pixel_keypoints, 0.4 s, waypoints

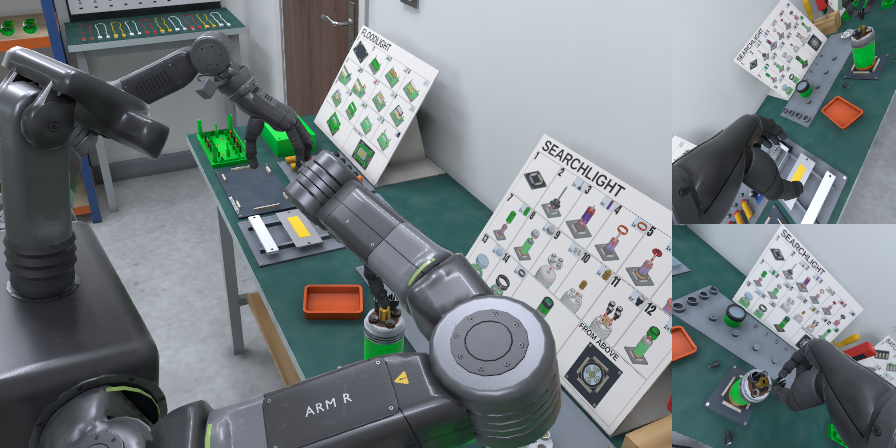R 79 99 883, 0 85 52, 93 -20 32, 4, tips 15 33 125, 16 61 125, 6 44 65, -10 42 58, -22 41 53. L -108 -111 1177, 1 85 53, -99 -7 13, 68, tips 15 -5 125, 21 -89 126, 4 -88 125, -12 -89 122, -28 -91 109. Base. Camera 1533, 0 -85 -53

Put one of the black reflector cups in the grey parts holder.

R618493511603605511616600509t501506498i501494499m500500500r500499501l500500500 L436315500t500500500i500499500m500500500r500500500l500500500 B500500500
